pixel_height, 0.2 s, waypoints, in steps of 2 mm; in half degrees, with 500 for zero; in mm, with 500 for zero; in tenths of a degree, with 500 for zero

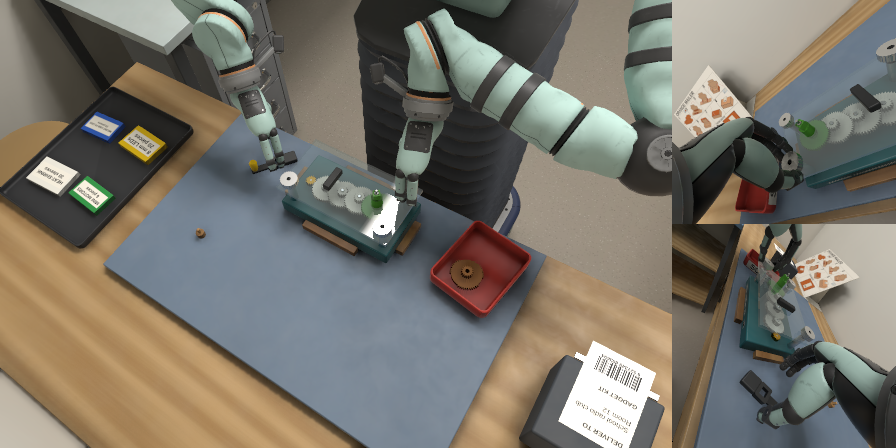R -175 678 544, 0 100 0, 32 0 -95, 55, tips 12 6 105, 18 73 106, 3 73 105. L 46 638 426, 0 100 0, 23 0 97, 23, tips 12 -21 105, 18 -58 106, 3 -56 106. Base. Camera 1558, -8 86 50, 100 10 0

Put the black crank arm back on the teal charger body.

R271147440500500500501t500500500i500501499m500500500 L408185460501519499486t500495499i499504499m500502499 B500500500
